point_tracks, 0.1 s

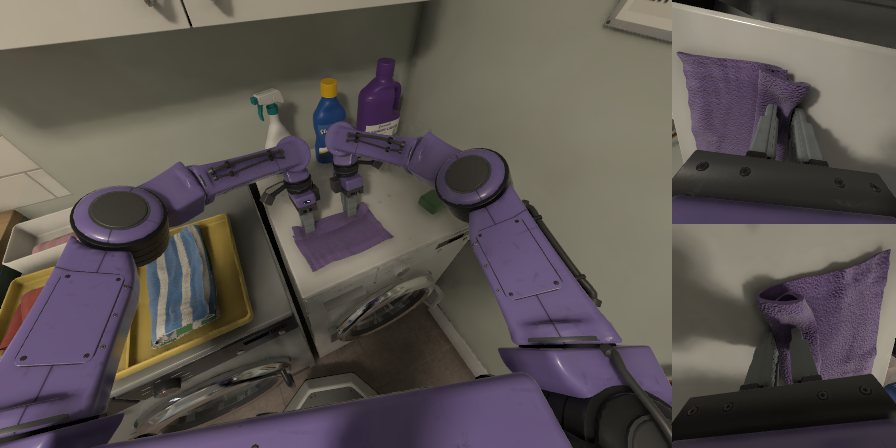R 41 -44 725, 11 78 62, 42 53 -73, 19. L -79 4 688, 11 77 62, -43 -53 73, 19. Base. Head -8 52. Camera 565, 0 -61 -79
0: (345.5, 172.2, 0.650)
1: (345.7, 205.3, 0.739)
2: (351.7, 211.6, 0.710)
10: (298.7, 188.1, 0.614)
11: (305.0, 220.8, 0.703)
12: (309.6, 228.1, 0.674)
base: (0.000, 0.000, 0.000)
head: (-0.140, 0.909)

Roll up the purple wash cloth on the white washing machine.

0: (345.4, 172.2, 0.652)
1: (346.7, 206.5, 0.736)
2: (351.9, 211.7, 0.711)
10: (298.3, 188.1, 0.616)
11: (305.5, 222.2, 0.700)
12: (309.5, 228.2, 0.674)
head: (-0.138, 0.909)
